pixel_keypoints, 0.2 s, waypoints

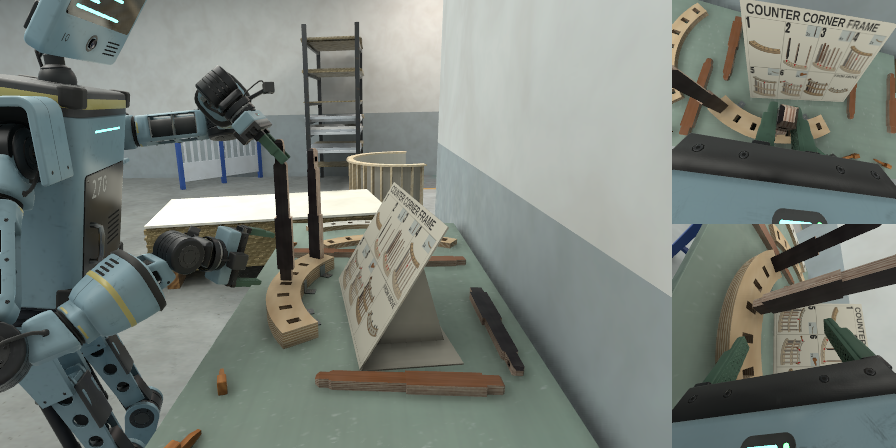R -167 76 970, 60 11 79, 28 -96 -8, 100. L -122 -153 994, 68 72 15, -9 28 -96, 18. Base. Camera 471, -2 -96 -27

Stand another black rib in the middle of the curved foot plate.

R381544500 L408342502444401511447399494 B500500500
